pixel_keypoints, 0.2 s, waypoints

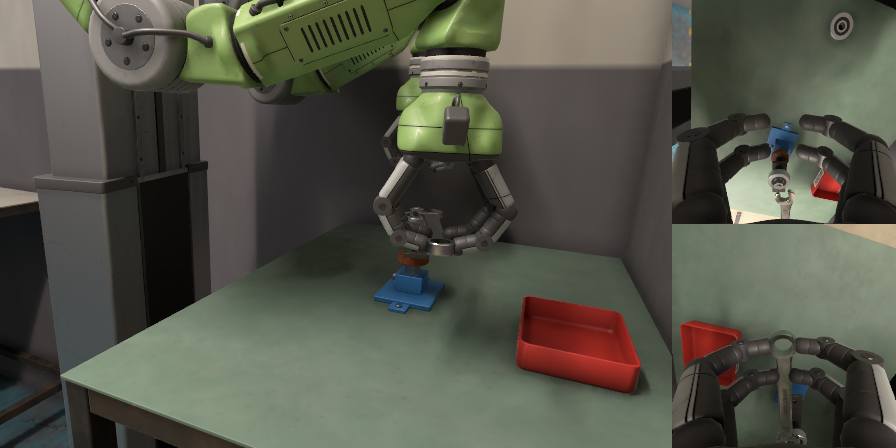R 100 26 452, -3 97 25, -99 -7 14, 19, tips 18 -18 130, 18 17 130, -18 12 129, -18 -13 129. L 140 -87 765, -3 97 25, 99 7 -12, 28, tips 18 22 130, 18 -21 130, -18 -21 130, -18 21 130. Base. Camera 260, 3 -97 -25

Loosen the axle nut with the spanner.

R606360519607543521583540517t500517489i500472480m500476482r500525482 L588309501599422500567420501t500499499i500500500m500500500r500500500 B501500500
